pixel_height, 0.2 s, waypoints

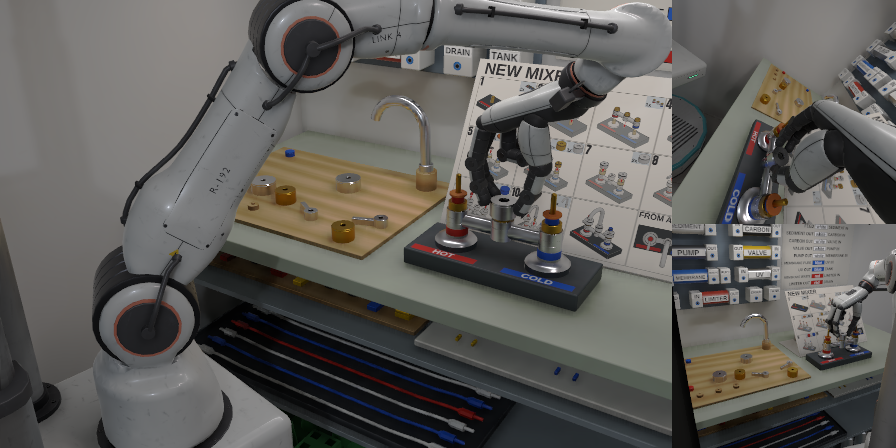R 231 461 1030, -5 100 5, -68 -7 73, 35, tips 22 38 177, 33 94 178, 9 95 178, -14 58 94, -31 56 85. Base. Camera 587, -2 43 90, 100 4 0

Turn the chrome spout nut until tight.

R504196126500512500498t500499500i500499500m500496501r500500500l500500500
